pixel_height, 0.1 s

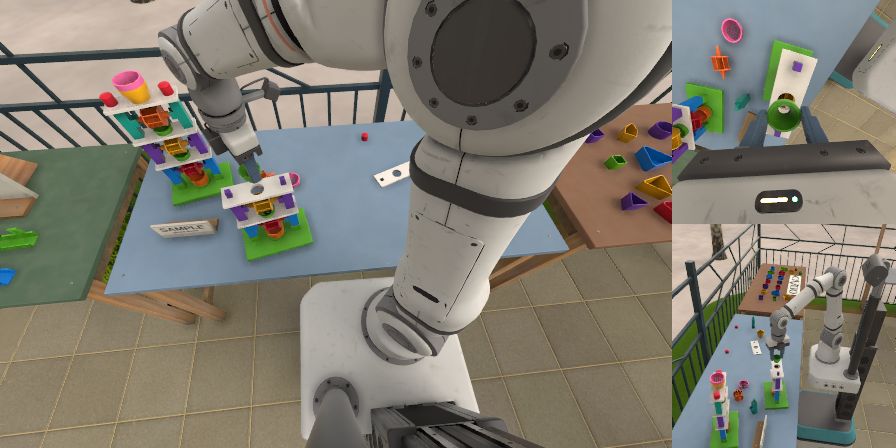R -183 406 360, 0 100 1, 61 1 -79, 45. Base. Camera 704, 0 87 49, 100 0 0

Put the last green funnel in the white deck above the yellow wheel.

R248171293499500500492 B500500500
